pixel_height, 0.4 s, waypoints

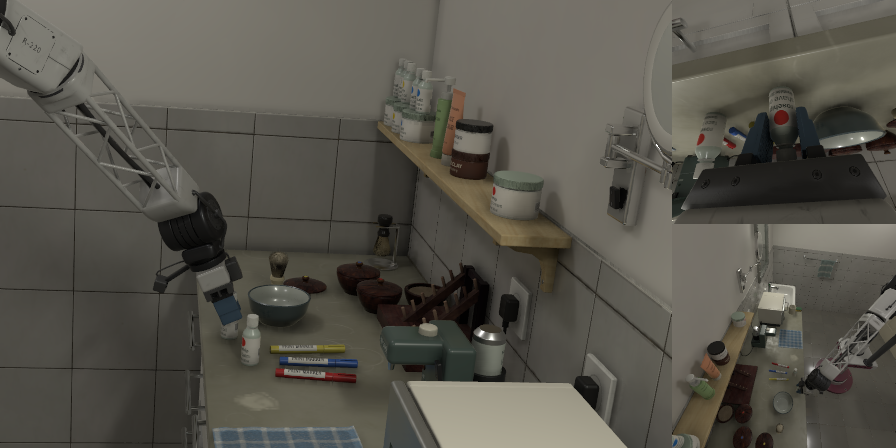R -137 661 1682, 42 91 7, -16 0 99, 30. Camera 713, 2 27 96, 100 -9 0

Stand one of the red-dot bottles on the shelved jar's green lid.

R245241192500500500495
